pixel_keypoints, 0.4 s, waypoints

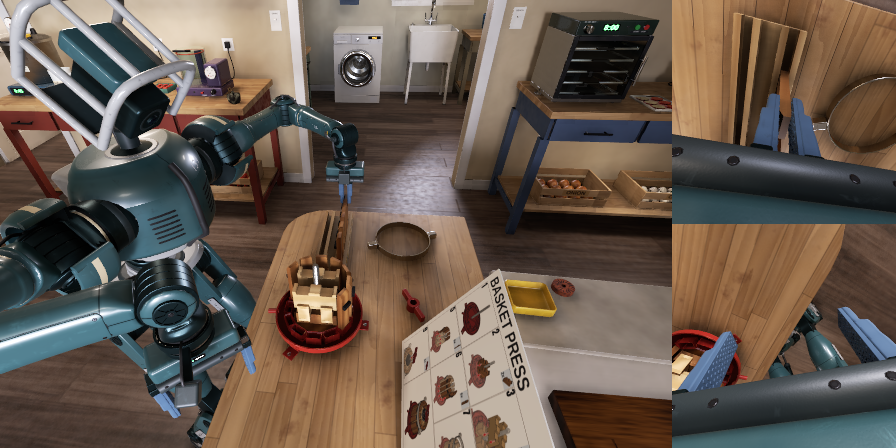R -185 243 513, 4 79 61, -83 36 -42, 106. L 31 -80 1073, 3 79 61, 99 5 -11, 11. Base. Camera 1504, -2 -79 -61

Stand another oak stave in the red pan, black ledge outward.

R354668500 L507400487512452488505451487 B500500500
